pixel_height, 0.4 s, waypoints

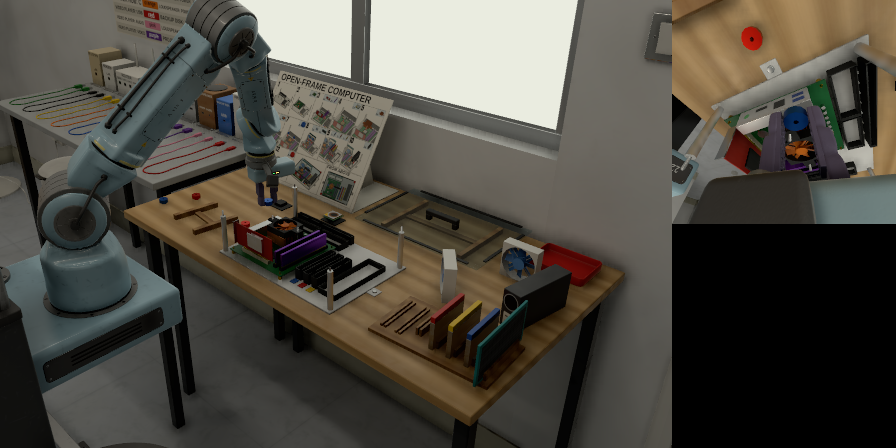R -166 649 1363, 1 100 0, 83 -1 55, 21. Base. Camera 742, 0 46 89, 100 0 0

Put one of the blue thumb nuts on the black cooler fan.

R267203103500502500479 B500500500
